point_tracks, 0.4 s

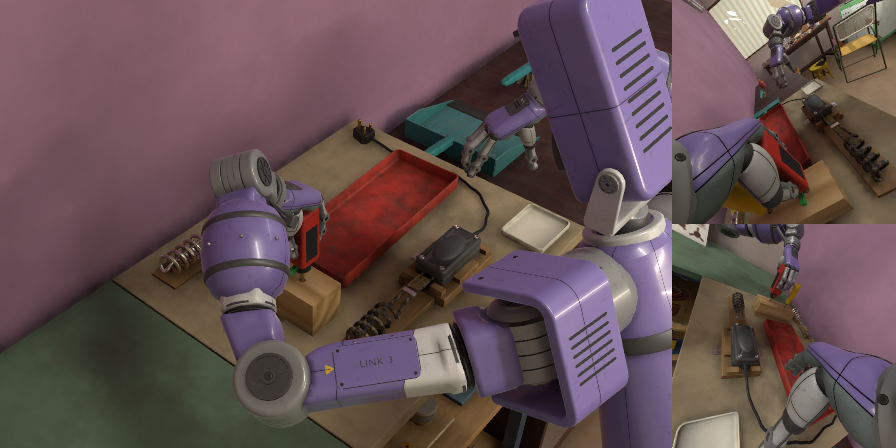R 298 -103 1602, -3 77 64, -98 9 -16, 96, tips 15 -12 123, 21 106 124, 4 106 125, -13 107 122. L -53 30 1397, 1 74 68, -60 55 -59, 35, tips 16 -24 124, 23 -73 125, 5 -75 126, -13 -65 121. Base. Camera 1926, 2 -77 -64
0: (511.5, 109.2, 1.525)
1: (531.7, 163.2, 1.611)
2: (470.2, 168.7, 1.593)
3: (0.015, -0.012, 0.123)
4: (0.021, 0.106, 0.124)
5: (0.004, 0.106, 0.125)
6: (-0.013, 0.107, 0.122)
10: (298.7, 183.3, 1.316)
11: (290.4, 251.9, 1.381)
12: (312.2, 232.2, 1.414)
13: (0.016, -0.024, 0.124)
14: (0.023, -0.073, 0.125)
15: (0.005, -0.075, 0.126)
16: (-0.013, -0.065, 0.121)
base: (0.000, 0.000, 0.000)

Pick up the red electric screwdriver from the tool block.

0: (511.6, 109.0, 1.525)
1: (531.8, 163.1, 1.611)
2: (470.2, 168.5, 1.593)
10: (298.0, 159.2, 1.289)
11: (293.5, 227.5, 1.359)
12: (309.9, 212.9, 1.382)
13: (0.023, -0.079, 0.091)
14: (0.020, -0.042, 0.113)
15: (0.005, -0.051, 0.117)
16: (-0.013, -0.068, 0.122)
